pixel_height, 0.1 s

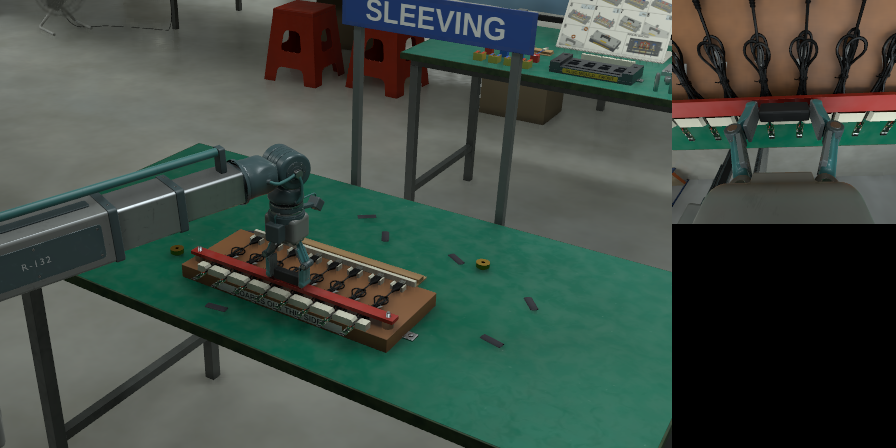R -85 838 1444, 0 100 0, 84 0 -55, 65. Base. Camera 903, 0 45 89, 100 -1 0

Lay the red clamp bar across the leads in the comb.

R287274066500500500505 B500500500
